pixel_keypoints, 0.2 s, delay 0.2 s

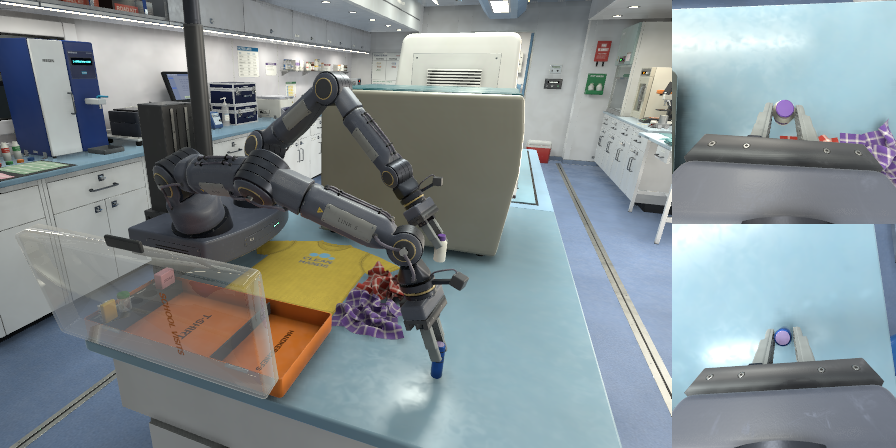R 202 250 833, 31 94 15, -52 29 -80, 26. L 286 49 1154, 52 85 -6, -54 28 -79, 31. Base. Camera 579, 2 -94 -34

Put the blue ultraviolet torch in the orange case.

R583604501603678497597694504 L579470500600528503604522497 B500500500
